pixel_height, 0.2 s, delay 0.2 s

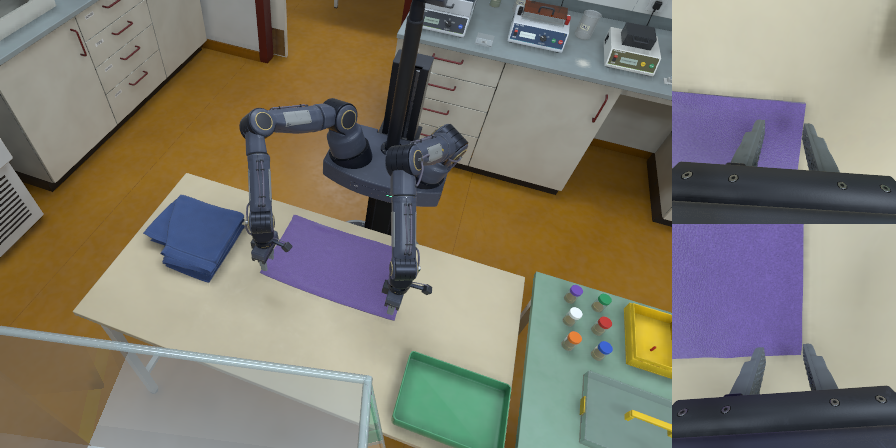R -175 1353 930, 1 100 3, -34 3 -94, 42. L 249 1354 773, 0 100 3, -34 3 -94, 42. Base. Camera 1410, 4 77 63, 100 -5 0

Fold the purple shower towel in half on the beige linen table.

R266264048502500500500 L390307047502501498500 B500500500
